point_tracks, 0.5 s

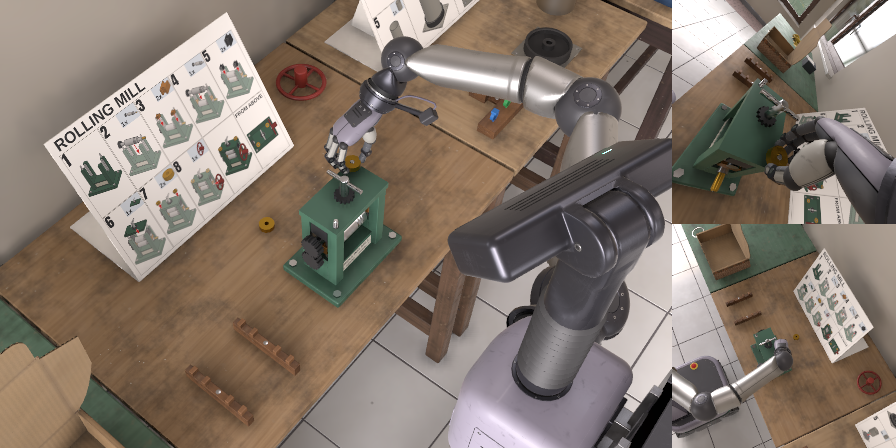R 30 -105 1379, 1 59 81, -87 41 -28, 22, tips 12 23 104, 18 58 105, 3 58 105, -10 54 102. Base. Camera 1241, 0 -59 -81
0: (353.0, 111.3, 1.282)
1: (363.4, 156.0, 1.385)
2: (341.9, 165.7, 1.373)
3: (0.012, 0.023, 0.104)
4: (0.018, 0.058, 0.105)
5: (0.003, 0.058, 0.105)
6: (-0.010, 0.054, 0.102)
base: (0.000, 0.000, 0.000)

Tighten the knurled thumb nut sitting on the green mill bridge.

0: (351.9, 112.0, 1.281)
1: (357.9, 164.8, 1.373)
2: (344.1, 159.0, 1.381)
3: (0.017, 0.046, 0.095)
4: (0.017, 0.041, 0.099)
5: (0.004, 0.051, 0.102)
